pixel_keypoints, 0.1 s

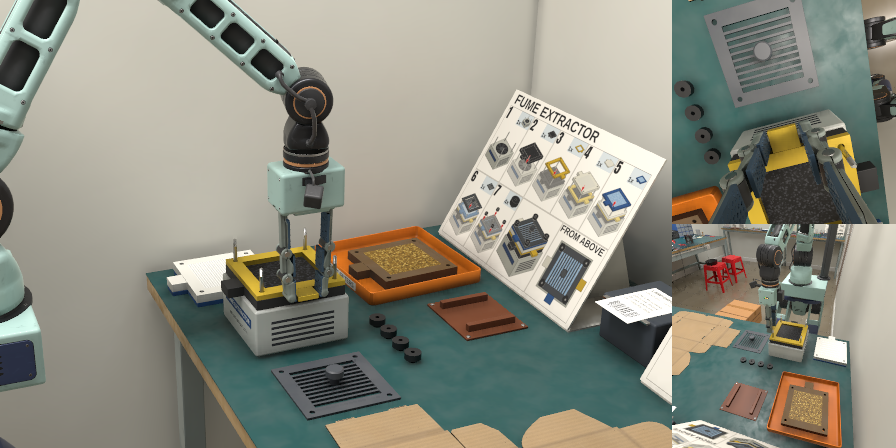R -44 85 1593, -1 92 39, -91 15 -38, 37. Base. Camera 806, 1 -92 -38

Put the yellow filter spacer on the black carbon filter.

R469472500492580502446592498 B500500500
